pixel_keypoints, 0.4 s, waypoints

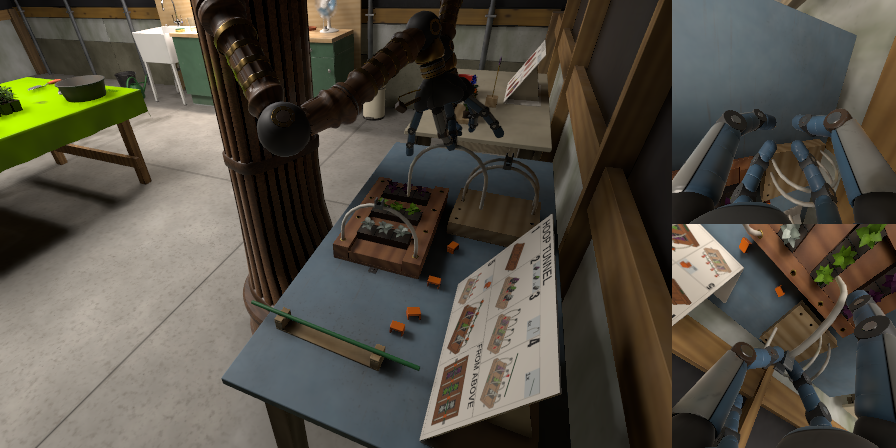R 307 -216 979, 37 83 42, 42 -55 72, 9, tips 0 -13 177, 118 0 176, 0 15 178, -117 0 176. L 462 -347 1325, 43 78 45, 80 -57 21, 39, tips 0 30 179, 29 0 179, 0 -29 179, -29 0 179. Base. Camera 1510, -4 -81 -58

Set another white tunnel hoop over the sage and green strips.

R566314491577381495579377488t500521486i499500500m500468477r500500500 L617308500632349499622360501t500500501i500500500m500500500r500500500 B500500500
